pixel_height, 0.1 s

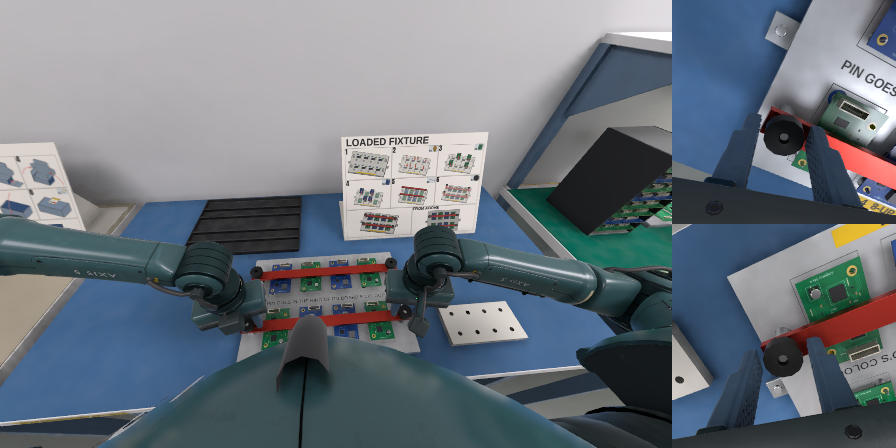R 149 475 204, 0 100 0, -100 0 10, 37. L -185 478 175, -1 100 0, 95 1 31, 37. Base. Camera 538, 0 72 70, 100 0 0

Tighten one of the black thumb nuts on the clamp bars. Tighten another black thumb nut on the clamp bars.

R404309062 L246324059 B500500500
